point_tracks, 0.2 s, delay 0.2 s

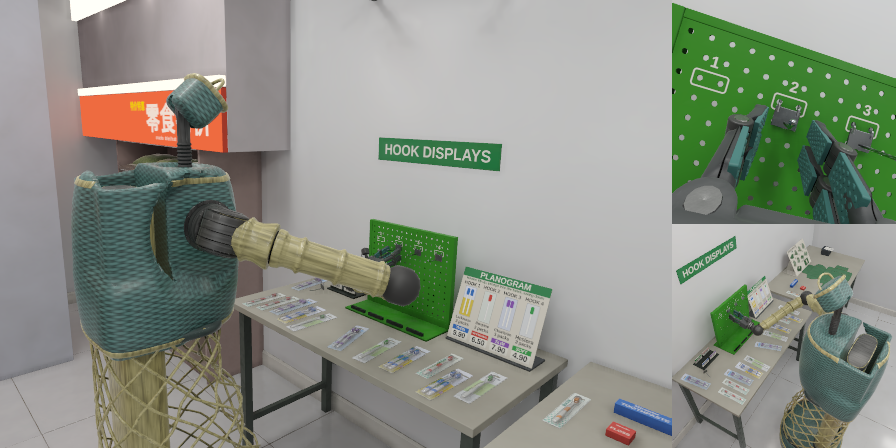R 227 123 2016, 70 -39 60, 69 15 -71, 45. Base. Camera 798, 2 -98 -21
0: (371.2, 266.0, 1.944)
1: (384.6, 251.5, 2.039)
2: (396.8, 254.6, 1.993)
base: (0.000, 0.000, 0.000)

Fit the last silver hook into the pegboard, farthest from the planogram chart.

0: (367.6, 266.8, 1.934)
1: (381.2, 252.4, 2.029)
2: (393.4, 255.6, 1.982)
